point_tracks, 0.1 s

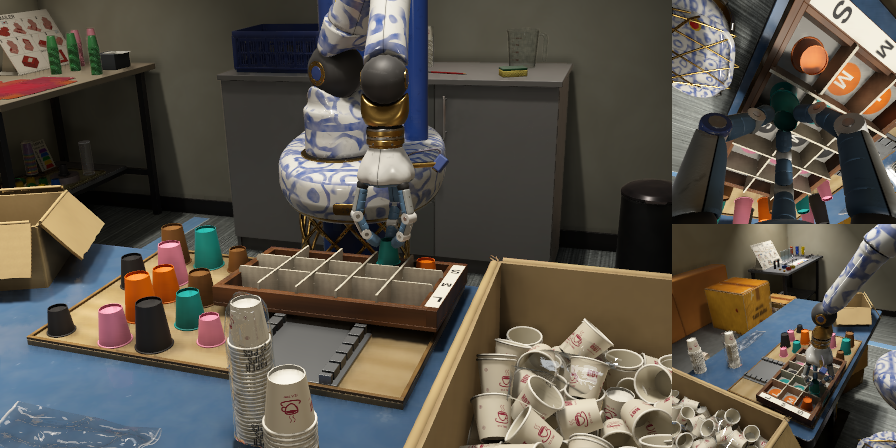R 83 21 1243, 3 97 26, -35 25 -90, 23, tips 0 -19 146, 18 9 146, -16 9 146. Base. Camera 546, -4 -94 -34
0: (384.9, 162.8, 1.212)
1: (390.0, 232.5, 1.262)
2: (382.4, 239.5, 1.223)
3: (0.000, -0.019, 0.146)
4: (0.018, 0.009, 0.146)
5: (-0.016, 0.009, 0.146)
base: (0.000, 0.000, 0.000)

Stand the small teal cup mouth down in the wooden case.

0: (385.0, 173.9, 1.217)
1: (388.9, 244.2, 1.260)
2: (383.9, 249.0, 1.235)
3: (0.000, -0.018, 0.145)
4: (0.015, 0.007, 0.145)
5: (-0.013, 0.008, 0.145)
